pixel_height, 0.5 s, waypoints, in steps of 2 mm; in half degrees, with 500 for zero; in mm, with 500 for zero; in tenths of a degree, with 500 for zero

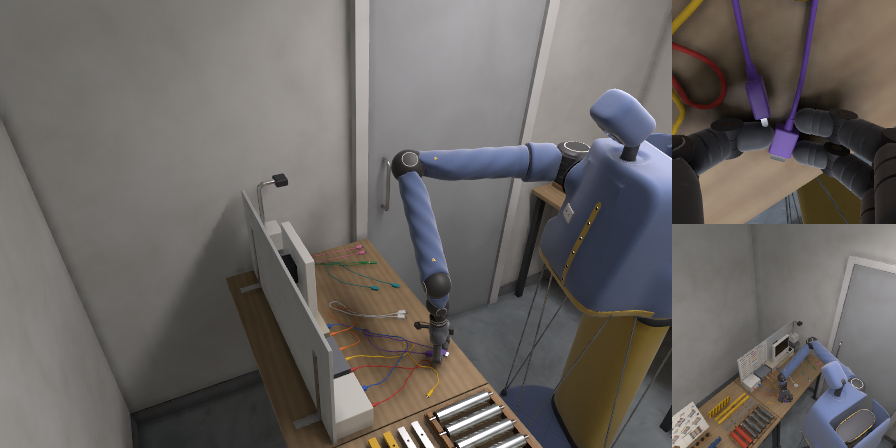R 340 1384 1198, 14 99 8, 33 -12 93, 16, tips 0 -20 159, 15 18 160, -15 18 160. Base. Camera 1389, -2 56 83, 100 3 0

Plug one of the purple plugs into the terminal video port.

R439352001501500500484t500506497i500494497m500494497 B500500500
